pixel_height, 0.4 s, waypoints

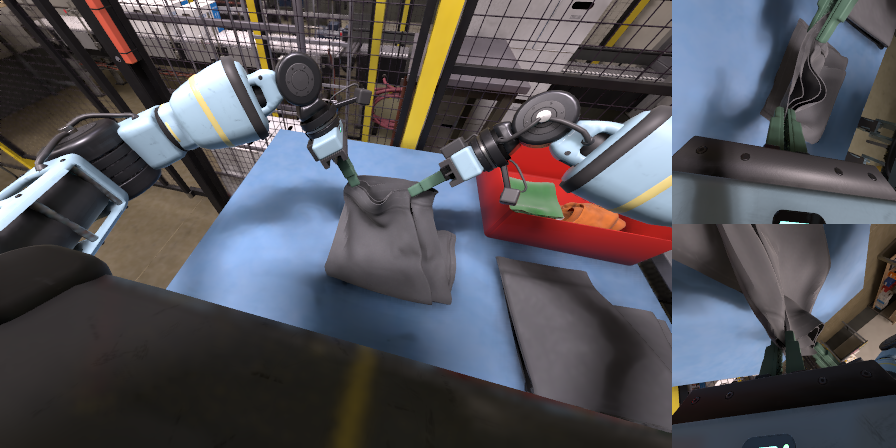R 167 337 329, -65 76 9, -58 -42 -70, 7. L 38 337 359, 48 86 -18, -3 -19 -98, 4. Base. Head 14 54. Camera 504, 0 81 58, 100 0 0

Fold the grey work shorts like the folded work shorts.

R411191130486511499501 L354182129492494503496 B500500500
